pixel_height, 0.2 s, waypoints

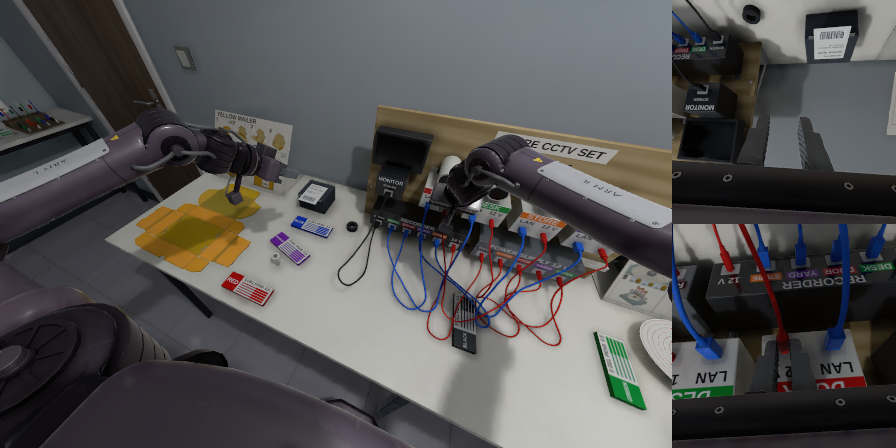R 321 443 491, 24 81 54, -91 0 41, 11. L -125 342 522, 49 62 61, -78 0 63, 28. Base. Head 24 46. Camera 657, 0 72 69, 100 0 0

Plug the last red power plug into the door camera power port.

R446205216503501499489 L289171314500500500500 B500500500
